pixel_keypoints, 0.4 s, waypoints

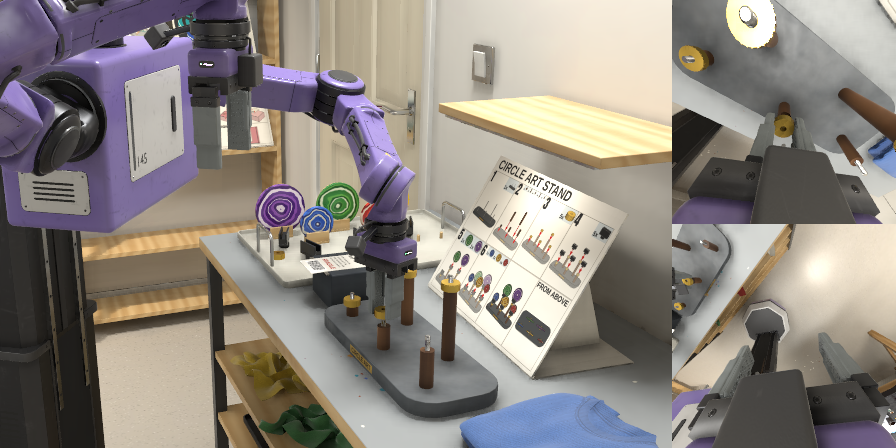R -134 -91 1069, 0 95 30, -23 29 -93, 94. L 80 137 1445, 0 95 30, 69 22 -69, 27. Base. Camera 665, 0 -95 -30

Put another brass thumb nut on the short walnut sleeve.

R385237500 L549530502556637504539627500 B500500500
